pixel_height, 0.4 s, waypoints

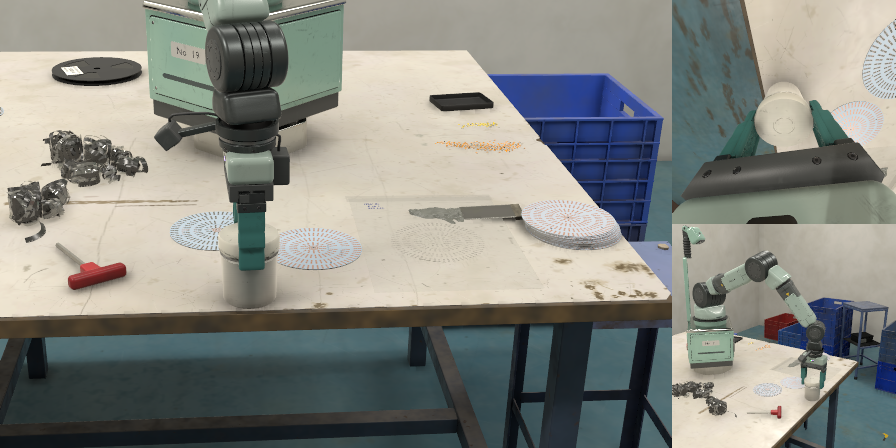R -90 509 1096, 0 100 1, -16 -1 99, 69. Camera 578, 1 40 92, 100 -2 0

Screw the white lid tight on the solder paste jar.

R249249061499604501491
